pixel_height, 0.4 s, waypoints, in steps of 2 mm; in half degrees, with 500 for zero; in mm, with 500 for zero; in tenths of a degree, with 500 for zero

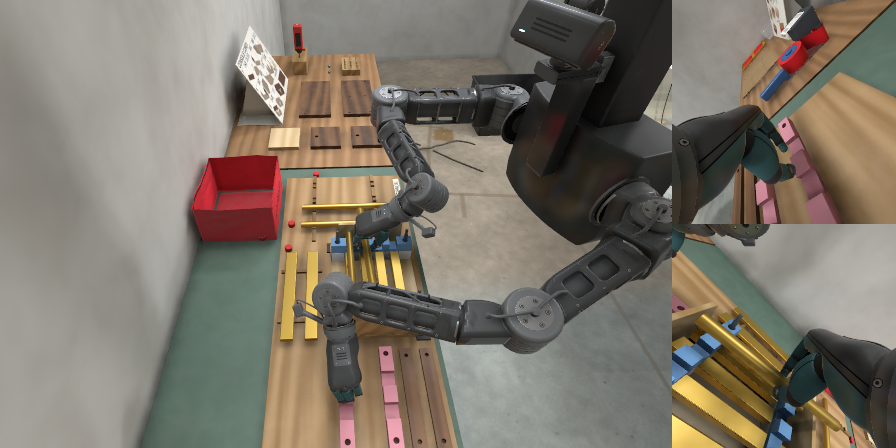R 66 764 687, -12 98 17, -99 -10 -9, 6, tips 15 31 124, 16 60 125, 7 45 63, -11 42 56. L 9 847 361, 17 99 0, -3 0 100, 11, tips 15 -28 124, 15 -65 125, 6 -43 74, -10 -40 66. Base. Camera 1698, -1 70 71, 100 1 0

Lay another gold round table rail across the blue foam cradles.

R367257458500508500494t501510497i502490497m500500500r500500500 L345387425500501500501t500500500i499499500m500500499r500500500 B500500500
